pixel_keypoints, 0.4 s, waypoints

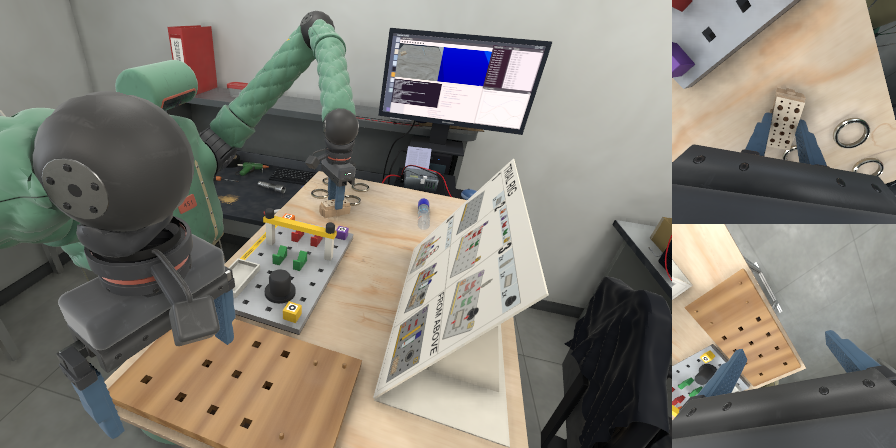R -154 138 342, -7 85 52, -55 40 -73, 110. L -2 -63 1000, -7 85 52, -44 -49 75, 33. Base. Camera 1581, 6 -85 -52

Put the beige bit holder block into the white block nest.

R313566500391652500269797500 L499366444494428445499437449 B500500500
